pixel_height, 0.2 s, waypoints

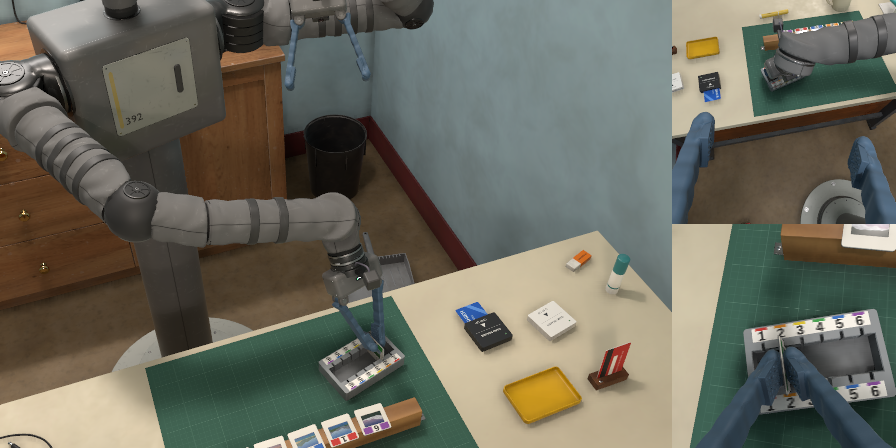R 82 1122 860, 30 87 -40, -80 0 -60, 1. L -7 766 1181, 13 73 -67, -99 12 -6, 124. Camera 1170, 1 69 72, 100 -1 0

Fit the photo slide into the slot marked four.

R373336063500500500499
